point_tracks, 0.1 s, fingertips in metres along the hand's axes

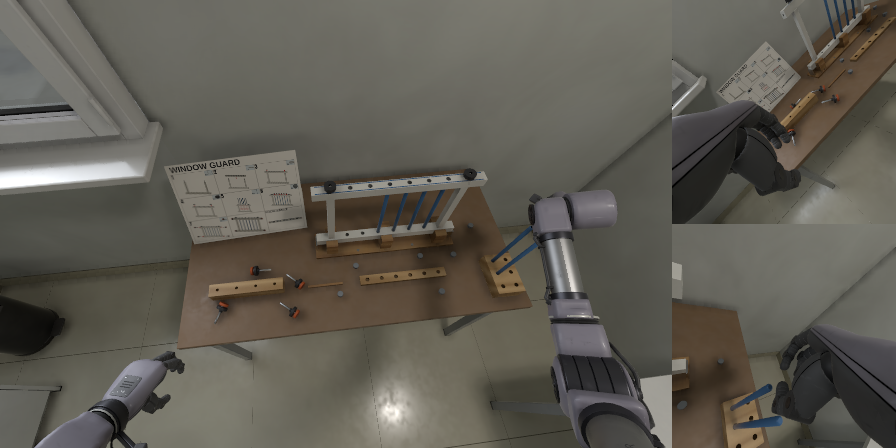R 542 -9 786, 0 50 87, 62 -68 39, 7, tips 16 31 108, 22 62 110, 5 44 74, -11 40 66, -27 37 60. L -357 345 641, 1 50 87, -15 86 -49, 41, tips 15 -19 124, 23 -74 125, 5 -75 126, -11 -40 66, -27 -38 59. Base. Head -6 60. Camera 990, 0 -50 -87
0: (570.3, 193.2, 0.682)
1: (537.3, 223.2, 0.781)
2: (541.0, 216.3, 0.792)
3 thumb: (0.016, 0.031, 0.108)
4 index: (0.022, 0.062, 0.110)
5 middle: (0.005, 0.044, 0.074)
6 ring: (-0.011, 0.040, 0.066)
7 little: (-0.027, 0.037, 0.060)
10: (137.8, 380.1, 0.537)
11: (163.9, 398.4, 0.626)
12: (175.9, 366.9, 0.656)
13 thumb: (0.015, -0.019, 0.124)
14 index: (0.023, -0.074, 0.125)
15 middle: (0.005, -0.075, 0.126)
16 ring: (-0.011, -0.040, 0.066)
17 little: (-0.027, -0.038, 0.059)
base: (0.000, 0.000, 0.000)
head: (-0.111, 1.046)

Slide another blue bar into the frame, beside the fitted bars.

0: (567.6, 195.5, 0.690)
1: (535.3, 224.9, 0.789)
2: (539.0, 218.0, 0.799)
7 little: (-0.027, 0.038, 0.059)
10: (137.7, 380.1, 0.537)
11: (163.9, 398.4, 0.626)
12: (175.8, 366.9, 0.656)
15 middle: (0.005, -0.076, 0.126)
16 ring: (-0.012, -0.040, 0.065)
